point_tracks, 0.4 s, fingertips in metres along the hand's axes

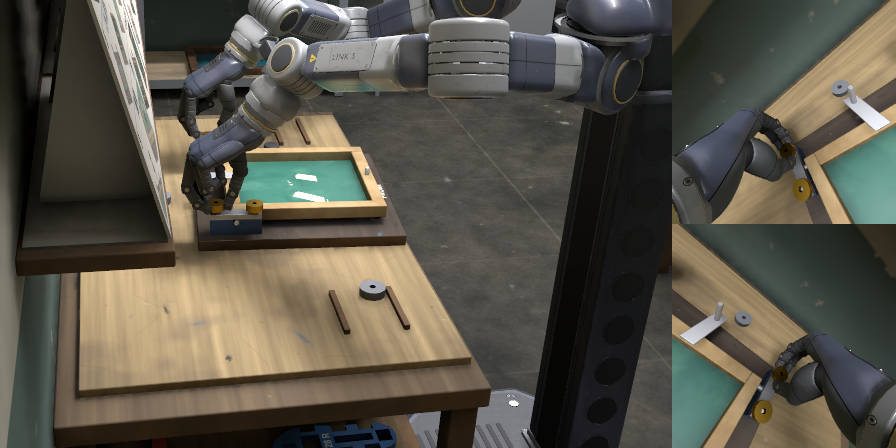R -215 -151 1693, -5 89 46, -97 7 -24, 16, tips 14 30 124, 24 62 126, 6 60 125, -10 42 56, -22 41 51. L -174 -32 1461, -5 89 46, 99 -2 14, 15, tips 15 -30 124, 23 -61 125, 4 -60 125, -11 -42 56, -22 -42 51. Base. Camera 727, 5 -89 -46
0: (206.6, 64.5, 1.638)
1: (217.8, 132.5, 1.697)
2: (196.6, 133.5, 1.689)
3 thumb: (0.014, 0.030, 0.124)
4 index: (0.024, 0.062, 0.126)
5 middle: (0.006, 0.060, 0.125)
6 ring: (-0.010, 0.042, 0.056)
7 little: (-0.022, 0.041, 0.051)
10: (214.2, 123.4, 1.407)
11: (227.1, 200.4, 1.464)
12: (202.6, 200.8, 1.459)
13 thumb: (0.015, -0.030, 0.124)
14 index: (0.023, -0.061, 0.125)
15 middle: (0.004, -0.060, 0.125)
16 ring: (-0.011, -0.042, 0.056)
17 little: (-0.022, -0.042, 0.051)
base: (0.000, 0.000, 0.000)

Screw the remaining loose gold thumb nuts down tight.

0: (206.4, 64.7, 1.636)
1: (212.7, 134.3, 1.688)
2: (201.8, 132.1, 1.695)
3 thumb: (0.021, 0.061, 0.111)
4 index: (0.022, 0.046, 0.120)
5 middle: (0.006, 0.047, 0.119)
6 ring: (-0.011, 0.042, 0.056)
7 little: (-0.021, 0.041, 0.051)
10: (214.9, 123.4, 1.406)
11: (220.8, 202.3, 1.457)
12: (209.0, 199.1, 1.464)
13 thumb: (0.018, -0.060, 0.112)
14 index: (0.021, -0.046, 0.119)
15 middle: (0.005, -0.046, 0.118)
16 ring: (-0.011, -0.043, 0.056)
base: (0.000, 0.000, -0.001)
